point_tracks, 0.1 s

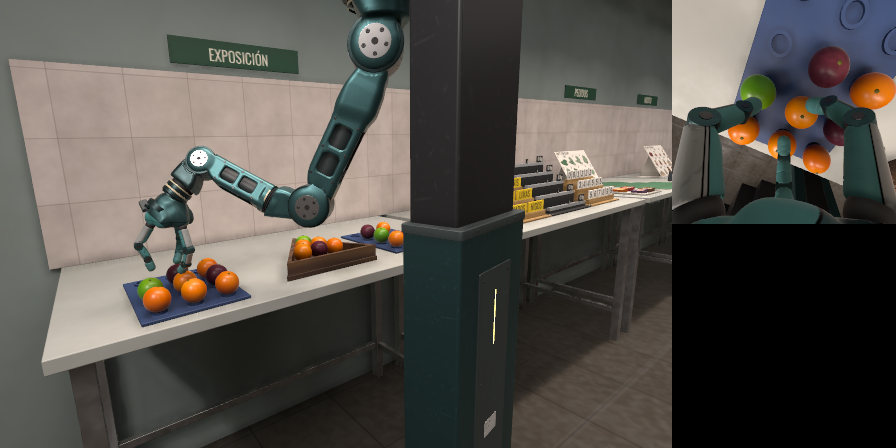R -381 90 855, -9 97 21, 86 -3 52, 59, tips 0 -38 152, 33 19 152, -33 19 152. Base. Camera 323, -4 -98 -19
0: (169.0, 211.1, 0.829)
1: (150.0, 263.8, 0.834)
2: (187.5, 260.8, 0.875)
3: (0.000, -0.038, 0.152)
4: (0.033, 0.019, 0.152)
5: (-0.033, 0.019, 0.152)
base: (0.000, 0.000, 0.000)

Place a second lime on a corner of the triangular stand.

0: (152.8, 213.5, 0.812)
1: (132.6, 267.4, 0.814)
2: (171.7, 264.4, 0.857)
3: (0.000, -0.038, 0.153)
